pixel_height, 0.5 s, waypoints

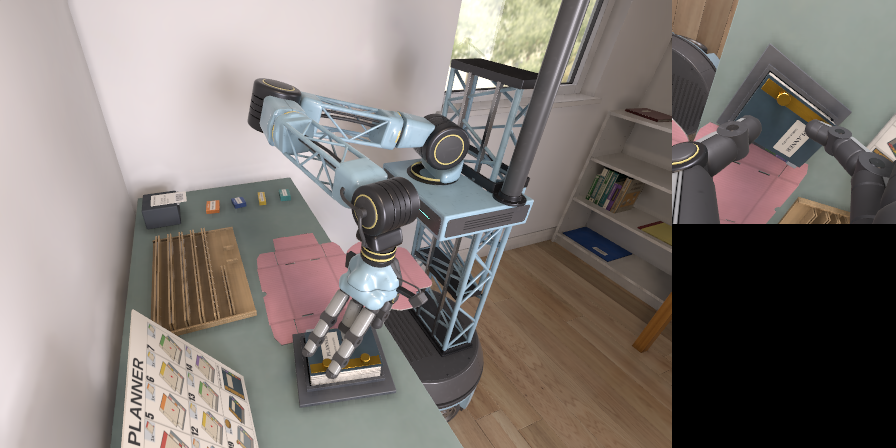R 79 567 488, -3 100 -4, -70 -5 -71, 45, tips 0 -36 175, 30 125 156, 0 33 178, -30 125 157. Base. Camera 717, 2 55 84, 100 -3 0

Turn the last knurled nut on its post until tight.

R362280231500501500499t500500500i500498501m500500500r500500500 B500500500
